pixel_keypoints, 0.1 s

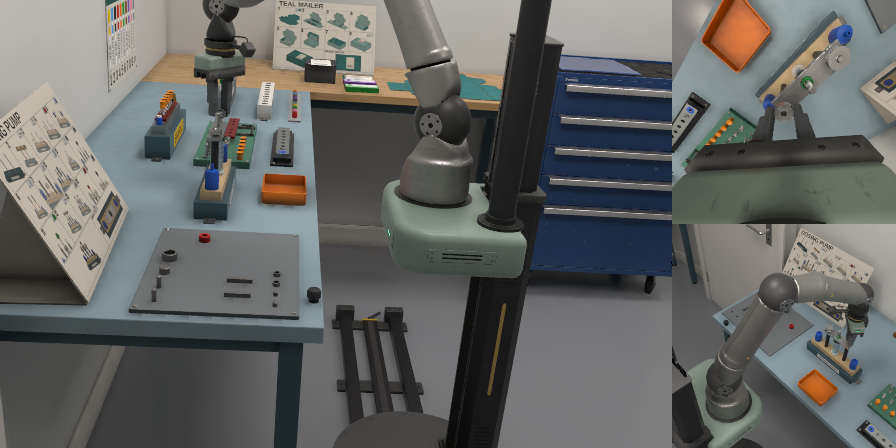R -256 -252 1693, -7 93 37, -60 25 -76, 27. Base. Camera 598, 7 -93 -37

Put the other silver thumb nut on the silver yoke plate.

R384249501387330495380332507 B500500500
